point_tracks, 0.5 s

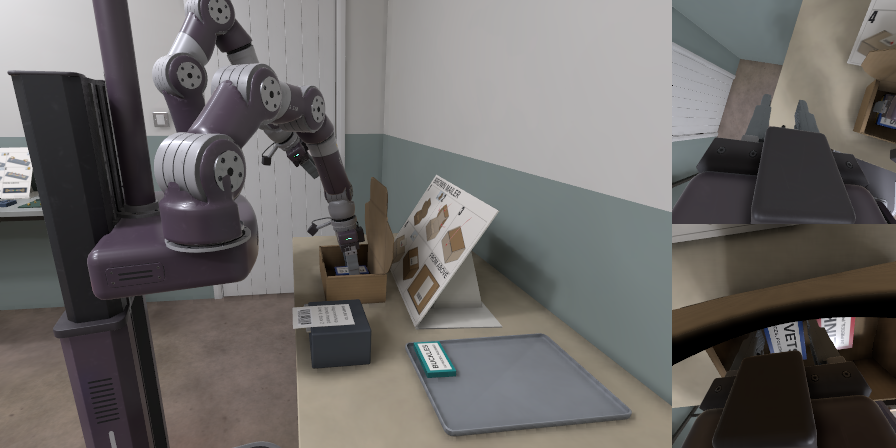R 46 125 1060, 17 94 30, 12 28 -95, 63. L -68 -170 1181, 51 52 68, 25 67 -70, 36. Base. Camera 459, 0 -96 -29
0: (344.3, 227.8, 1.024)
1: (349.2, 262.3, 1.099)
2: (353.9, 274.1, 1.020)
10: (290.3, 142.6, 1.099)
11: (314.9, 173.7, 1.161)
12: (311.2, 163.4, 1.200)
base: (0.000, 0.000, 0.000)

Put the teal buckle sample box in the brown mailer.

0: (343.8, 208.9, 1.000)
1: (348.5, 245.5, 1.076)
2: (353.8, 256.2, 0.997)
10: (290.4, 142.6, 1.098)
11: (315.0, 173.7, 1.161)
12: (311.3, 163.4, 1.200)
